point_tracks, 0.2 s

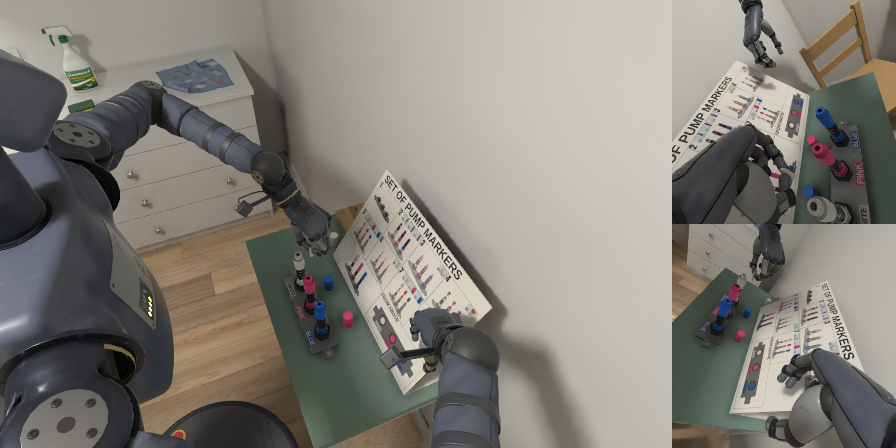R 160 231 772, 3 68 73, -8 -73 68, 45, tips 15 16 124, 23 77 125, 6 77 125, -10 40 66, -22 40 60. L -52 66 986, 9 70 70, -82 -35 46, 0, tips 18 -35 106, 19 -54 108, 6 -45 63, -10 -42 56, -22 -42 51. Camera 929, -3 -68 -73
0: (431.6, 315.3, 0.684)
1: (426.6, 366.7, 0.750)
2: (418.7, 333.2, 0.794)
3: (0.015, 0.016, 0.124)
4: (0.023, 0.077, 0.125)
5: (0.006, 0.077, 0.125)
6: (-0.010, 0.040, 0.066)
7: (-0.022, 0.040, 0.060)
10: (305.3, 214.0, 0.902)
11: (309.4, 249.5, 0.991)
12: (316.1, 252.8, 0.982)
13: (0.018, -0.035, 0.106)
14: (0.019, -0.054, 0.108)
15: (0.006, -0.045, 0.063)
16: (-0.010, -0.042, 0.056)
17: (-0.022, -0.042, 0.051)

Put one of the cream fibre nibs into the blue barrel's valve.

0: (431.8, 315.4, 0.684)
1: (426.8, 366.8, 0.750)
2: (418.9, 333.3, 0.794)
4: (0.024, 0.076, 0.125)
6: (-0.010, 0.040, 0.065)
7: (-0.021, 0.039, 0.059)
10: (307.2, 230.6, 0.863)
11: (310.9, 266.1, 0.952)
12: (318.0, 269.7, 0.943)
13: (0.019, -0.042, 0.103)
14: (0.020, -0.049, 0.105)
17: (-0.021, -0.042, 0.051)
